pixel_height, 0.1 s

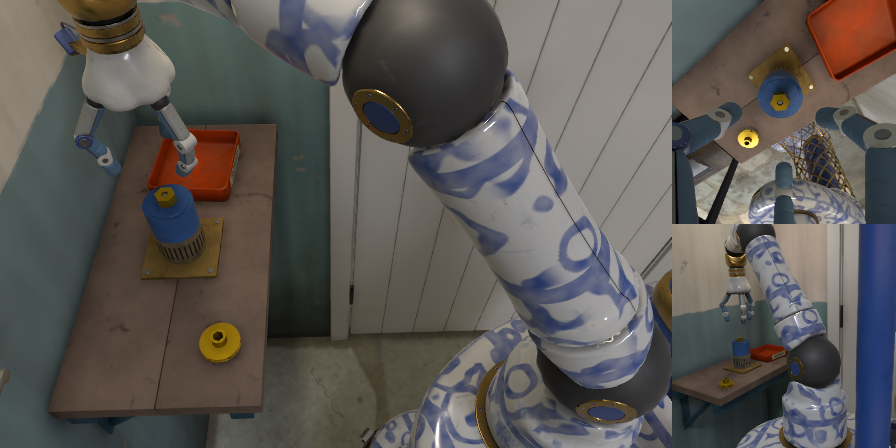R -210 437 458, 1 100 -1, 90 0 44, 72, tips 0 -51 147, 35 20 147, -35 20 147. Base. Camera 632, 0 78 62, 100 -1 0

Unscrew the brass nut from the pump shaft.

R155151195501550499485t500511500i495497500m505497500 B500500500
